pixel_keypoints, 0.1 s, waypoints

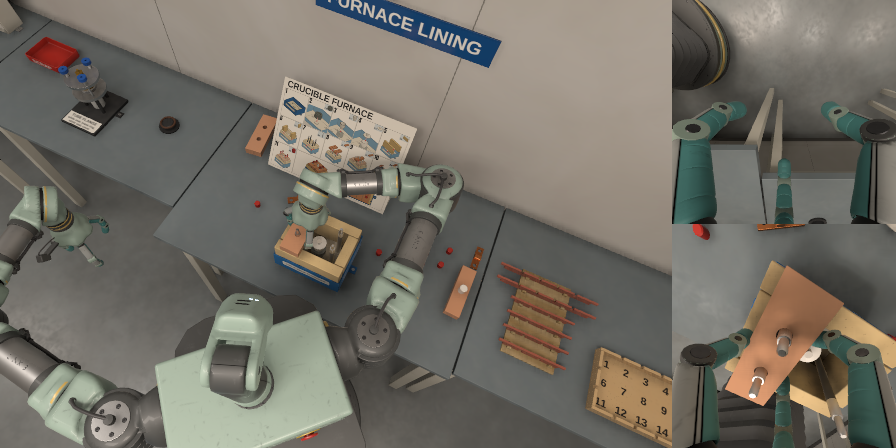R -80 15 1149, -13 42 90, 89 44 -7, 70, tips 0 -47 149, 36 19 147, -36 19 147. L -668 61 1129, -6 44 89, -99 5 -9, 94, tips 0 55 147, 48 -28 147, -48 -27 147. Base. Camera 1953, 6 -45 -89

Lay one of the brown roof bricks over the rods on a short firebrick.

R474479502458498501482516502t500521496i497486497m504485497 L233503500232534499280530500t500500500i501500500m500500500 B500500500
